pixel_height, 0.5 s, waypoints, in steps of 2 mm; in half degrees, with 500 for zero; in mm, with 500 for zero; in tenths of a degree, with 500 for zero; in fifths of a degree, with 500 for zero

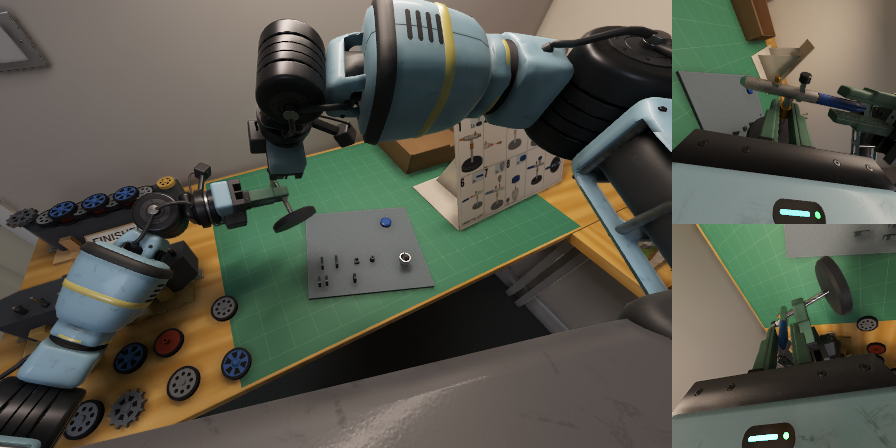R -105 284 367, -29 86 42, 18 48 -86, 19. L -110 357 373, 91 12 40, 29 -87 -41, 13. Base. Head -11 50. Camera 1342, 0 77 64, 100 0 0

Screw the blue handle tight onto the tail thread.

R276165529535392448500 L280193493500500499487 B500500500 E505499
